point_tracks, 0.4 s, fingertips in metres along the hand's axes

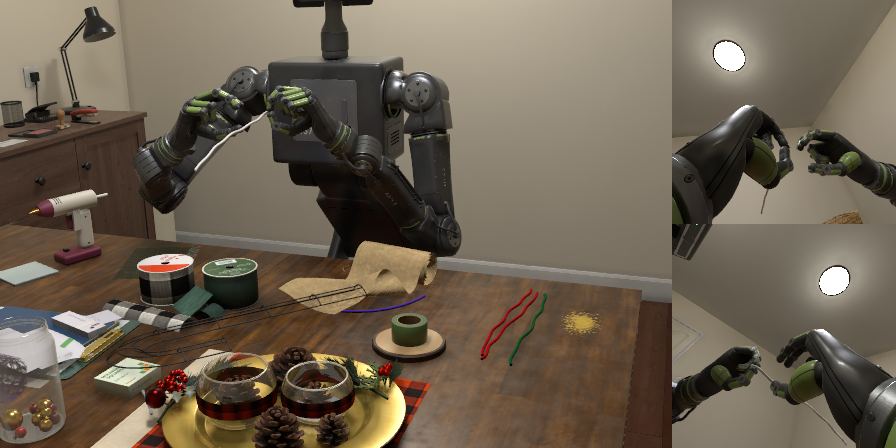R -195 -207 1571, 93 7 -37, -4 -95 -30, 29, tips 15 24 125, 24 69 125, 6 69 125, -10 40 66, -21 39 60. L -137 -219 1568, -96 11 -25, 3 95 30, 0, tips 17 -37 106, 19 -49 107, 7 -45 64, -10 -42 58, -22 -41 52. Camera 580, -3 -96 -29
0: (181.1, 114.5, 1.615)
1: (235.3, 128.6, 1.578)
2: (233.3, 103.3, 1.563)
3 thumb: (0.015, 0.024, 0.125)
4 index: (0.024, 0.069, 0.125)
5 middle: (0.006, 0.069, 0.125)
6 ring: (-0.010, 0.040, 0.066)
7 little: (-0.021, 0.039, 0.060)
10: (324.2, 104.9, 1.599)
11: (264.5, 114.6, 1.571)
12: (263.9, 104.3, 1.565)
13 thumb: (0.017, -0.037, 0.106)
14 index: (0.019, -0.049, 0.107)
15 middle: (0.007, -0.045, 0.064)
16 ring: (-0.010, -0.042, 0.058)
17 little: (-0.022, -0.041, 0.052)

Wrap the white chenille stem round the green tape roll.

0: (185.4, 114.7, 1.612)
1: (239.8, 128.9, 1.575)
2: (237.8, 103.5, 1.560)
4 index: (0.024, 0.068, 0.125)
10: (324.2, 105.0, 1.598)
11: (264.5, 114.9, 1.571)
12: (263.8, 104.5, 1.565)
13 thumb: (0.018, -0.041, 0.104)
14 index: (0.020, -0.045, 0.105)
15 middle: (0.006, -0.045, 0.064)
16 ring: (-0.011, -0.043, 0.058)
17 little: (-0.021, -0.040, 0.053)
